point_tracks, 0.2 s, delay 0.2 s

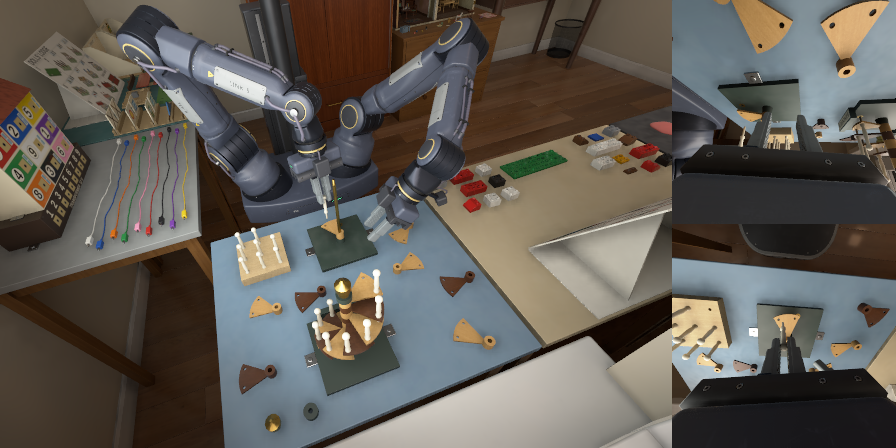R -29 -66 756, 17 77 61, 87 -41 26, 9. L 85 12 733, -53 62 58, 9 72 -69, 36. Base. Camera 1363, -9 -68 -72
0: (312.0, 150.5, 0.683)
1: (317.4, 198.1, 0.753)
2: (328.2, 193.4, 0.760)
10: (404.6, 193.5, 0.663)
11: (373.2, 237.1, 0.714)
12: (369.1, 219.8, 0.752)
base: (0.000, 0.000, 0.000)

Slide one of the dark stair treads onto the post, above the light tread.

0: (326.9, 151.9, 0.696)
1: (333.0, 197.7, 0.767)
2: (340.0, 194.5, 0.772)
10: (452.0, 201.6, 0.644)
11: (423.6, 251.9, 0.681)
12: (410.0, 234.6, 0.718)
